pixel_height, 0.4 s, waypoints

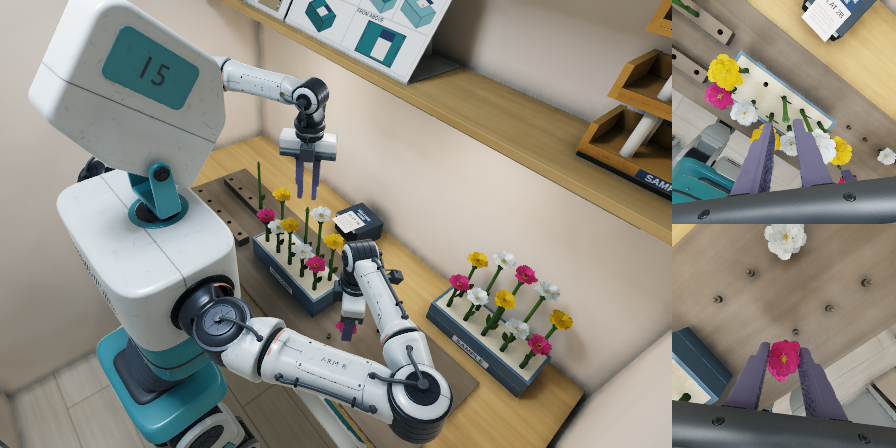R 102 837 533, 0 100 0, -8 0 -100, 35. L -16 636 790, 1 100 0, 100 -1 -8, 24. Base. Camera 945, 6 68 73, 100 -9 0

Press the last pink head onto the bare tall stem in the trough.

R339269231500500500493 L282172288500500501500 B500500500
